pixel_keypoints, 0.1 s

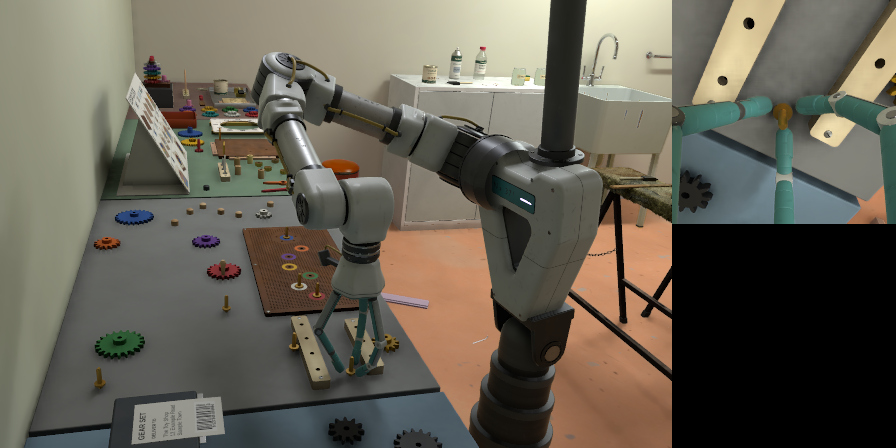R 26 238 1033, -6 93 37, 97 -3 24, 23, tips 0 -18 199, 15 9 199, -15 9 199. Base. Camera 625, 6 -93 -37

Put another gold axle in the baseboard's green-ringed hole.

R520615500504710501525707499t500505500i497498500m504498500 B500500500
